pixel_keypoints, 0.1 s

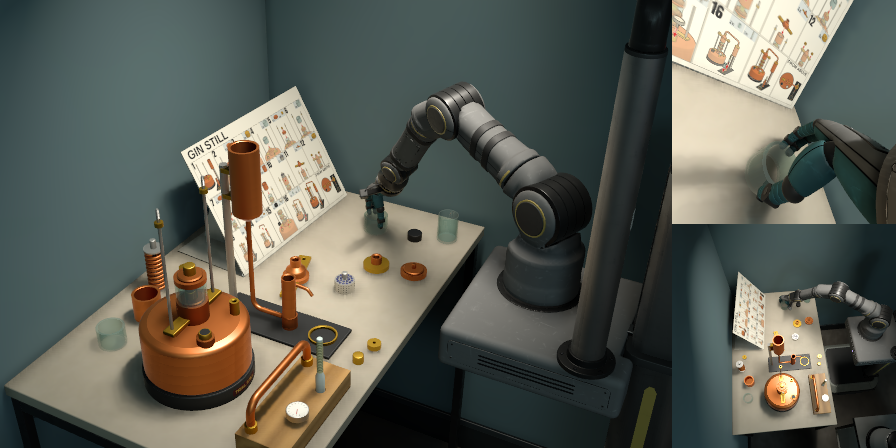R 93 -17 2054, 0 85 52, -28 -50 82, 52, tips 13 6 105, 18 71 106, 3 71 105. Base. Camera 1841, 0 -85 -53

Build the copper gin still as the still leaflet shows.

R540421500542496503535480497t501512500i500493499m500498499
